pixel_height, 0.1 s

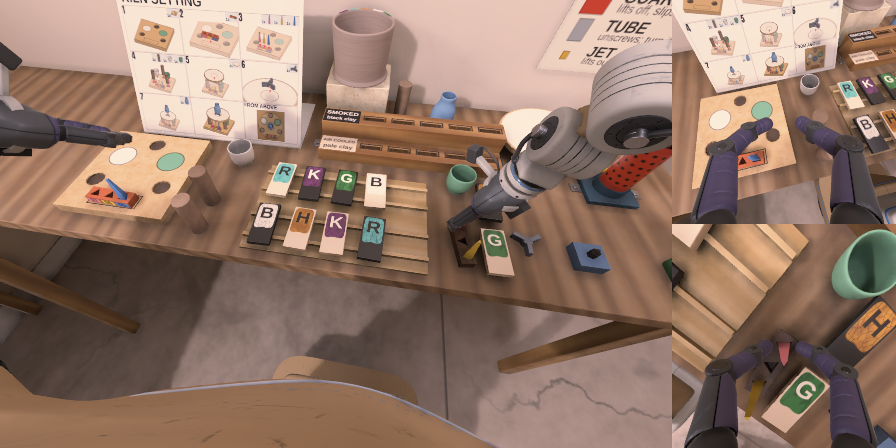R 244 445 310, -12 97 21, 87 0 49, 27, tips 0 -22 146, 0 21 147. L -356 289 368, 26 67 70, 94 0 -35, 25, tips 0 21 146, 0 -21 146. Base. Camera 480, 0 83 56, 100 0 0

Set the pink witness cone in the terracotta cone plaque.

R462220034500500500498t500503500i500497500 L110134191500500500501t500500500i500500500 B500500500
